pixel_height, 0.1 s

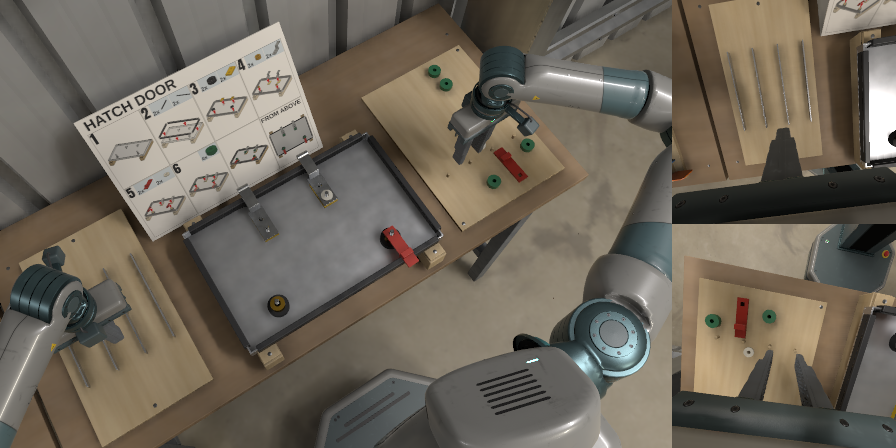R 271 1078 592, -1 100 -1, -83 -1 -56, 38. L -384 1032 207, 0 100 0, 85 0 53, 0. Base. Camera 1169, 0 93 37, 100 0 0

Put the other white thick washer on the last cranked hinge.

R481136065501500499500 L113333137500500500501 B500500500
